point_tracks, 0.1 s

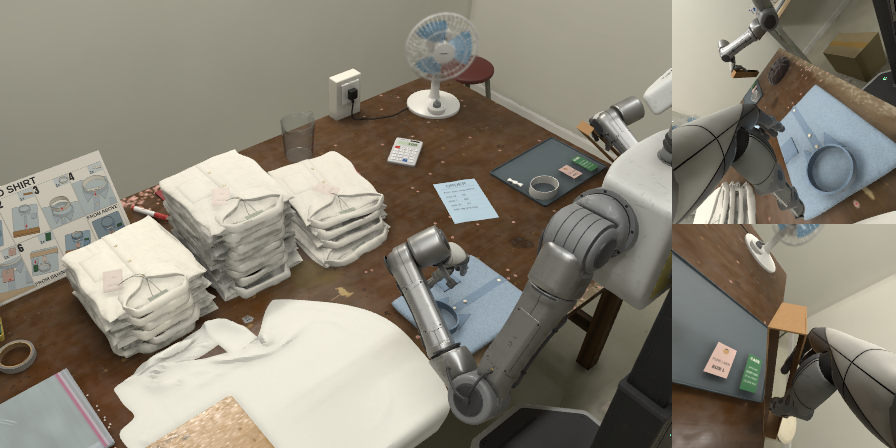R 882 -273 2207, 30 61 73, -35 -64 68, 25, tips 13 19 134, 17 75 135, 7 47 75, -11 44 66. L 272 141 1672, -15 61 78, -79 40 -47, 104, tips 9 10 133, 25 -112 135, 6 -113 135, -11 -113 131. Base. Camera 1373, 0 -76 -65
0: (599.8, 114.5, 2.120)
1: (604.4, 144.8, 2.192)
2: (596.0, 137.2, 2.223)
3: (0.013, 0.019, 0.134)
4: (0.017, 0.075, 0.135)
5: (0.007, 0.047, 0.075)
6: (-0.011, 0.044, 0.066)
10: (457.1, 251.8, 1.578)
11: (425.1, 290.0, 1.643)
12: (460.2, 268.5, 1.700)
13: (0.009, 0.010, 0.133)
14: (0.025, -0.112, 0.135)
15: (0.006, -0.113, 0.135)
16: (-0.011, -0.113, 0.131)
base: (0.000, 0.000, 0.000)

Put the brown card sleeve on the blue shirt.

0: (596.4, 112.0, 2.111)
1: (600.6, 141.8, 2.186)
2: (592.5, 135.0, 2.214)
3: (0.012, 0.022, 0.134)
4: (0.017, 0.072, 0.135)
5: (0.007, 0.047, 0.076)
6: (-0.011, 0.044, 0.067)
15: (0.007, -0.113, 0.135)
